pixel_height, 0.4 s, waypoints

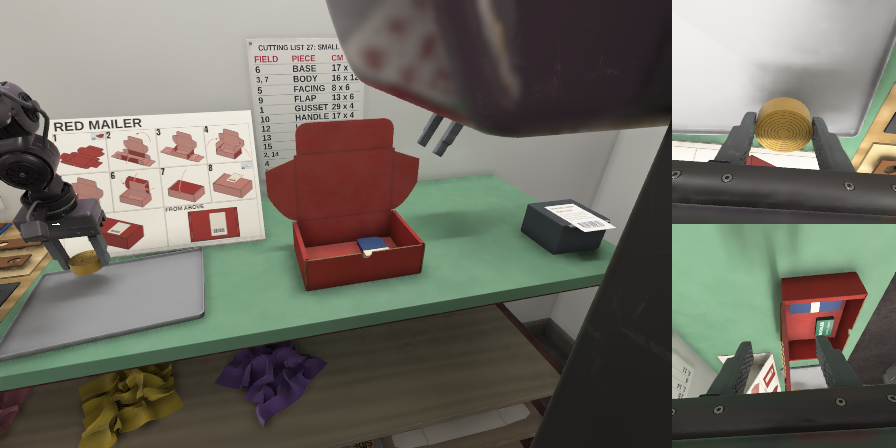R 201 219 747, -49 86 -13, 25 0 -97, 62. L -464 375 551, -6 98 21, -97 0 -25, 53. Base. Camera 434, 0 48 88, 100 0 0

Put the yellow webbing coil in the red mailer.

R431144216500500500500 L108232114500500500496 B500500500
